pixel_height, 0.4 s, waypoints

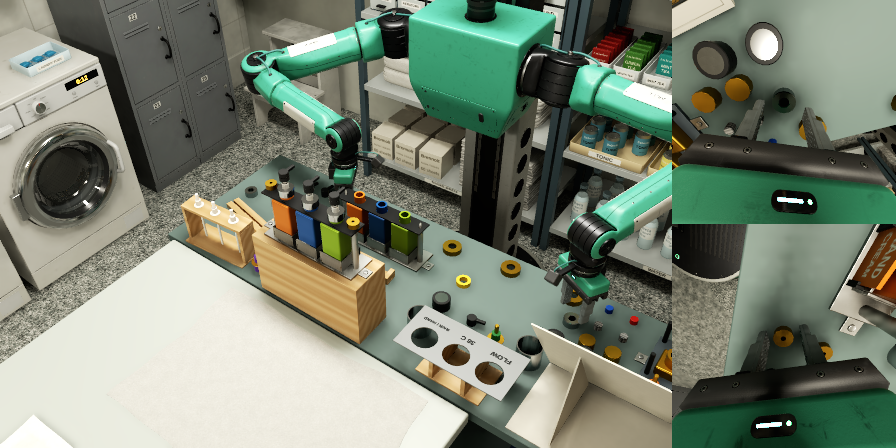R -45 1146 1440, 1 100 -1, -17 -1 -99, 42. L 438 1114 983, 0 100 0, -35 0 94, 52. Base. Camera 1162, -5 65 76, 100 7 0

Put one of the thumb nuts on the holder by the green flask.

R348198016500500500478 L574307048 B500500500
